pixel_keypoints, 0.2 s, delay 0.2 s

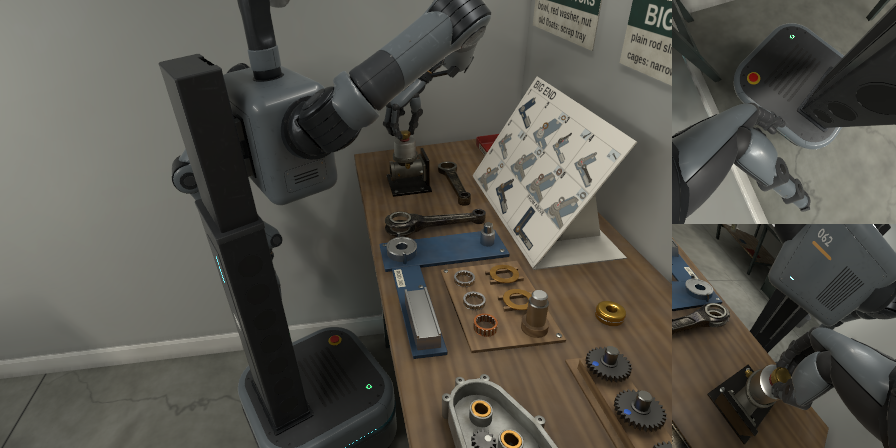R 184 -247 1227, 12 84 53, -92 29 -25, 20, tips 17 29 123, 25 67 125, 6 65 124, -13 41 58. L -266 257 1567, -56 83 6, -81 -53 -25, 96, tips 17 13 122, 29 -106 123, 6 -107 125, -18 -107 121. Base. Camera 1501, -12 -83 -54

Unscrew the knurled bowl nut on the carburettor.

R566294499568357504567363496t502520493i499489496m500491496r500501498 L441568500 B500500500
